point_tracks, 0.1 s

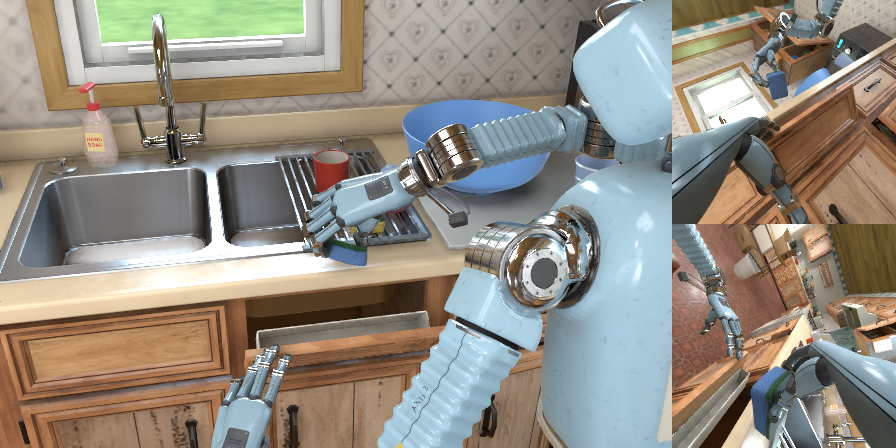R 13 32 1173, -7 56 83, -97 15 -19, 48, tips 16 56 128, 25 122 127, 6 120 128, -11 115 122, -28 118 106. L -109 323 1172, 14 34 93, -18 93 -31, 108, tips 16 -23 126, 27 -188 108, 2 -201 112, -11 -190 109, -27 -137 106. Camera 1596, 0 -87 -49
0: (349.5, 200.5, 1.074)
1: (362.6, 239.3, 1.180)
2: (323.1, 245.6, 1.167)
3: (0.016, 0.056, 0.128)
4: (0.025, 0.122, 0.127)
5: (0.006, 0.120, 0.128)
6: (-0.011, 0.115, 0.122)
7: (-0.028, 0.118, 0.106)
10: (251.3, 410.1, 1.060)
11: (261.3, 456.1, 1.152)
12: (277.6, 378.1, 1.192)
13: (0.016, -0.023, 0.126)
14: (0.027, -0.188, 0.108)
15: (0.002, -0.201, 0.112)
16: (-0.011, -0.190, 0.109)
17: (-0.027, -0.137, 0.106)

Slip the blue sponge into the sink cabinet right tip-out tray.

0: (350.7, 213.0, 1.079)
1: (366.1, 260.0, 1.173)
2: (327.9, 266.5, 1.160)
3: (0.016, 0.058, 0.128)
4: (0.025, 0.120, 0.127)
5: (0.006, 0.119, 0.127)
6: (-0.011, 0.116, 0.122)
7: (-0.028, 0.119, 0.106)
10: (251.1, 409.6, 1.065)
11: (261.1, 457.6, 1.154)
12: (277.3, 379.7, 1.197)
15: (0.000, -0.197, 0.116)
16: (-0.012, -0.188, 0.111)
17: (-0.028, -0.137, 0.106)
